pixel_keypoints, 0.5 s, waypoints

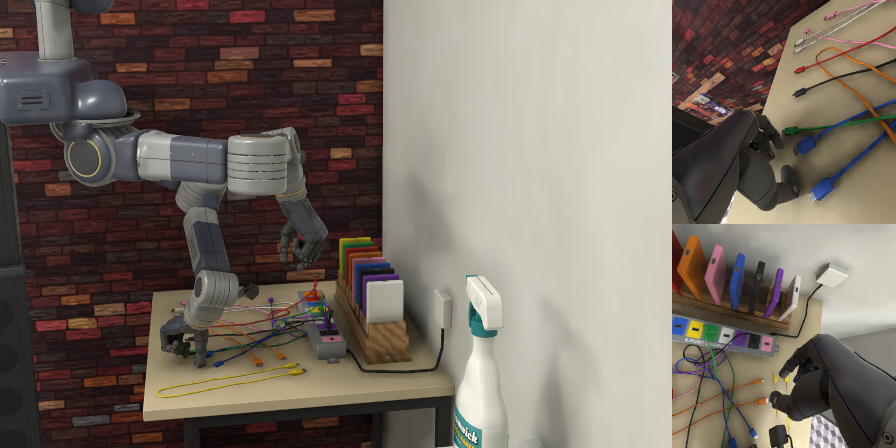R -84 73 1775, -40 83 40, 89 45 -6, 10, tips 15 29 124, 15 65 125, 7 43 74, -10 40 66, -21 40 59. L -295 281 1812, -5 94 33, 66 28 -70, 13, tips 17 -27 107, 18 -67 108, 6 -43 74, -10 -40 66, -21 -39 60. Base. Camera 739, -1 -97 -26

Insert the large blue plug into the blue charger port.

R480478500449547500465559500t500500500i500500500m500500500r500500500l500500499 L367621511372706510362695512t500500500i500500500m500500500l500500499 B500500500
